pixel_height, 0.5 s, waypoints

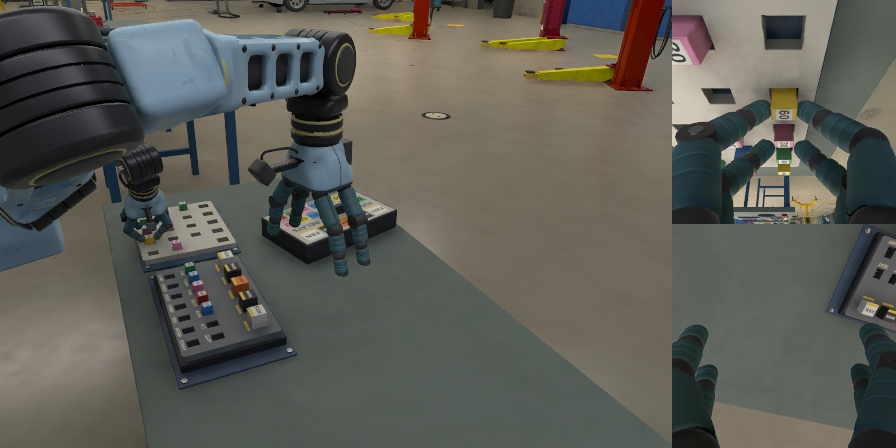R -19 325 589, 0 100 0, -68 0 73, 112, tips 19 -66 131, 19 66 131, -19 66 131, -19 -66 131. L -421 572 1071, -19 89 41, -91 -1 -42, 17, tips 19 16 131, 19 -17 131, -19 -16 131, -19 17 131. Base. Camera 599, 1 46 89, 100 -2 0

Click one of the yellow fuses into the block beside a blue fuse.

R315239274500500500500 L146223041500500500483t500490497i500515494m500513495r500487496 B500500500
